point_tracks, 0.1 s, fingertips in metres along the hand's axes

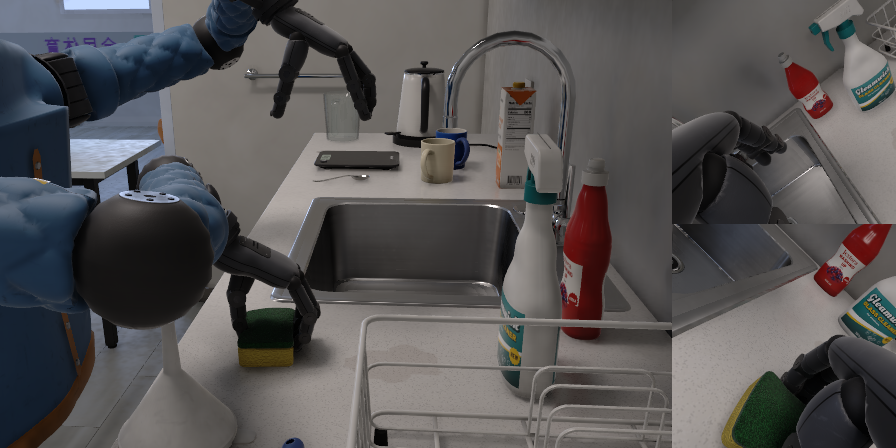R -79 132 822, 2 95 32, 100 -4 8, 46, tips 17 13 124, 26 75 125, 6 75 125, -15 76 122. L -19 -155 888, 1 95 31, -100 -2 9, 96, tips 17 13 122, 29 -106 123, 6 -107 125, -18 -107 121. Camera 403, -1 -95 -31
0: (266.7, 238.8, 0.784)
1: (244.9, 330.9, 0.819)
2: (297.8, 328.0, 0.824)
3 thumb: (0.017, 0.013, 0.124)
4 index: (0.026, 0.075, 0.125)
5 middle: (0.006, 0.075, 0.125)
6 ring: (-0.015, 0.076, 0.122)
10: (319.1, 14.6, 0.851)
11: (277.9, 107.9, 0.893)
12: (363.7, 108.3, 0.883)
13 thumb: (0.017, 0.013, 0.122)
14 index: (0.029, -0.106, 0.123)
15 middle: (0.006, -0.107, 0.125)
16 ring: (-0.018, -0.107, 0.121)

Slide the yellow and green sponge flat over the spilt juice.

0: (266.6, 239.8, 0.784)
1: (250.5, 331.5, 0.820)
2: (291.2, 329.4, 0.824)
3 thumb: (0.017, 0.017, 0.124)
4 index: (0.026, 0.074, 0.125)
5 middle: (0.006, 0.074, 0.125)
6 ring: (-0.015, 0.076, 0.121)
10: (319.0, 14.6, 0.851)
11: (277.9, 107.9, 0.893)
12: (363.6, 108.2, 0.883)
